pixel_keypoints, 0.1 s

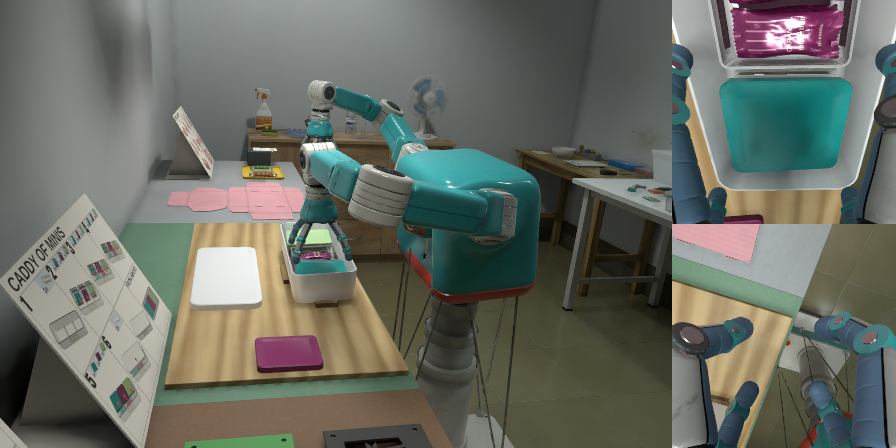R -56 -207 1771, -6 95 29, 96 14 -25, 64, tips 0 -39 123, 38 0 123, 0 38 123, -39 0 123. L -39 59 1259, 0 94 34, 58 -28 76, 126, tips 0 82 118, 82 0 118, 0 -82 118, -82 0 118. Base. Camera 1323, 5 -95 -30

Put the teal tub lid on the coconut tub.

R484347500469401501495405499t500500500i500500500m500501500r500500500 L482463501501524500462552500t500500500i500500500m500500500r500500499 B500500500
